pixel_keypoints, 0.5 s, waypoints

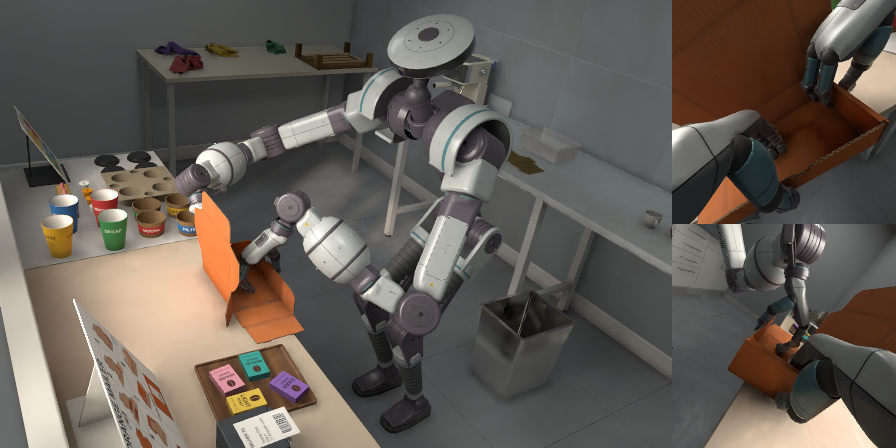R -356 102 1818, 1 97 24, 53 20 -82, 4, tips 23 49 151, 30 73 152, 6 73 154. L -214 160 1742, 5 82 58, 85 -33 40, 60, tips 21 -18 154, 29 -99 154, 6 -98 154. Base. Camera 1784, 11 -87 -48

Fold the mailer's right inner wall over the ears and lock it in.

R381494493381549497383552501t500502500i499499500m500498499 L430528509443575506415586500t500502499i501500500m500499500 B500500500
